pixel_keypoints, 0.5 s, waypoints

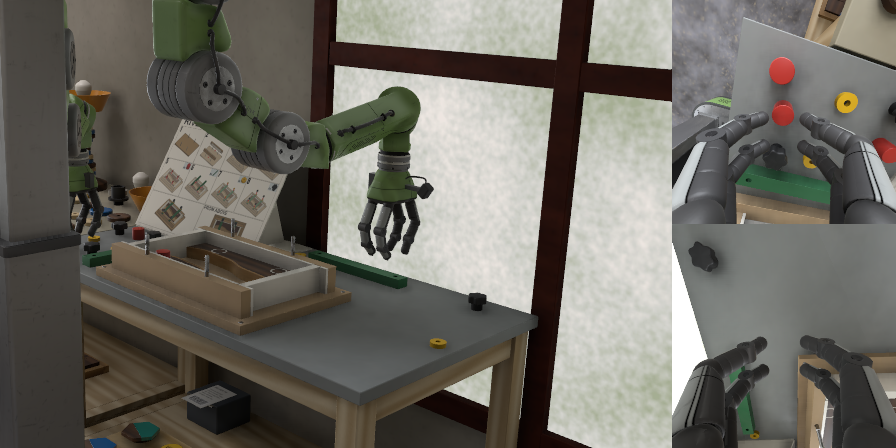R 98 44 1651, -4 97 24, -69 15 -71, 36, tips 18 -26 146, 18 26 147, -18 26 146, -18 -26 146. L -566 16 1936, -4 97 24, 47 -19 86, 34, tips 18 25 146, 18 -25 147, -18 -25 146, -18 25 146. Base. Camera 1333, 4 -97 -24

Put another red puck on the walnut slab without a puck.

R555440500562530501541538499t500500500i500500500m500500500r500500500 L240444502249521500235527503t500497500i500503500m500502500r500498500 B500500500
